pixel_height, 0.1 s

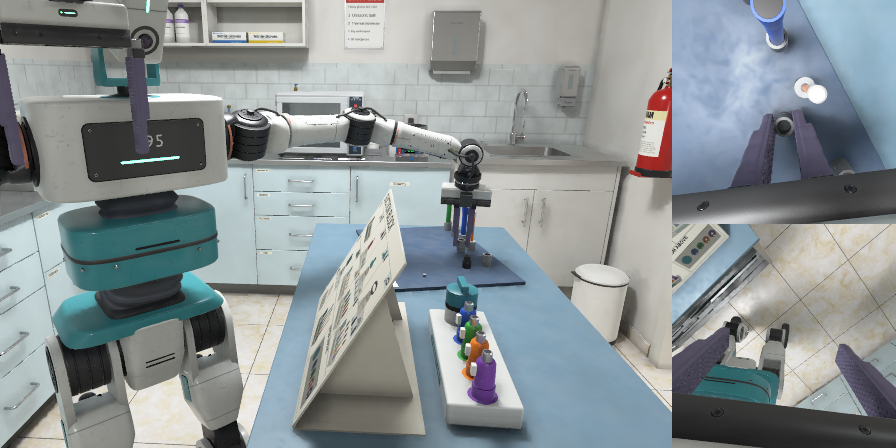R -310 90 593, 0 100 0, -79 0 -62, 128. L 357 448 1279, 3 99 13, 97 0 -24, 22. Base. Camera 495, 0 30 95, 100 -1 0

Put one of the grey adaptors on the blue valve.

R082147405 L461235064500500500479 B500500500
